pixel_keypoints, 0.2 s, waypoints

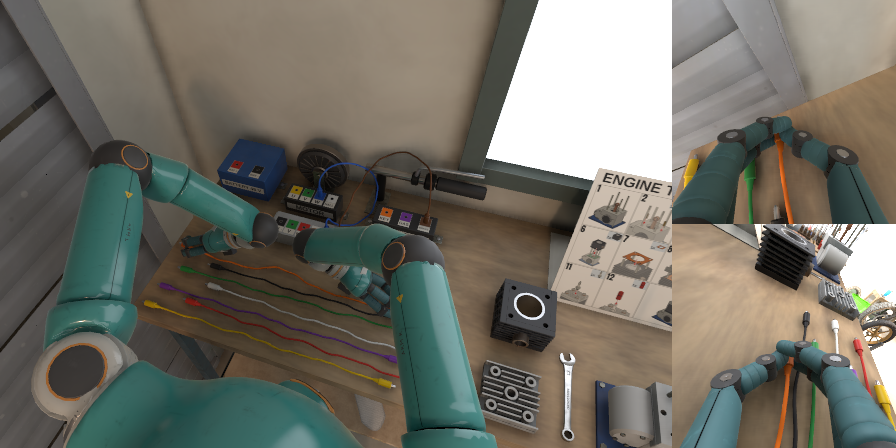R 137 173 954, 81 55 19, -10 45 -89, 0, tips 0 -4 142, 12 0 143, -12 15 148. L -345 45 1057, -81 14 57, 50 -36 79, 0, tips 0 4 141, 12 0 143, -12 -15 147. Base. Camera 1685, -2 -61 -79

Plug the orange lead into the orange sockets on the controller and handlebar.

R521561472563605481562614482t500512494i500493496m500480491 L386496469359510476352516477t500489494i500507496m500519492 B500500500
